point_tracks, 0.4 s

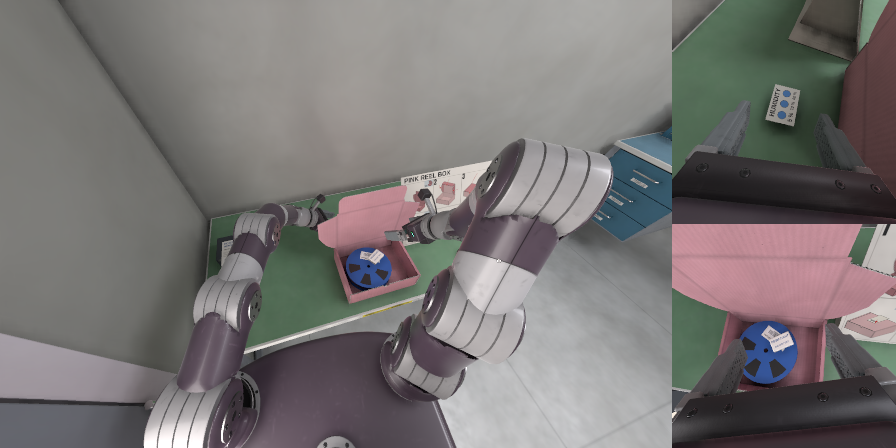R 208 14 713, -34 6 94, 85 -41 34, 94. L -1 -7 939, 71 11 70, 45 69 -57, 77. Base. Head -12 50. Camera 819, 0 -64 -77
0: (428.0, 225.5, 0.600)
1: (386.6, 234.9, 0.693)
2: (413.5, 220.1, 0.732)
10: (312.4, 217.8, 0.855)
11: (340.2, 229.4, 0.911)
12: (329.6, 213.6, 0.966)
base: (0.000, 0.000, 0.000)
head: (-0.210, 0.872)

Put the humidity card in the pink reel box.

0: (428.1, 225.5, 0.600)
1: (386.7, 234.9, 0.694)
2: (413.6, 220.1, 0.732)
10: (316.5, 220.9, 0.883)
11: (343.7, 231.8, 0.935)
12: (333.7, 216.1, 0.991)
head: (-0.208, 0.873)
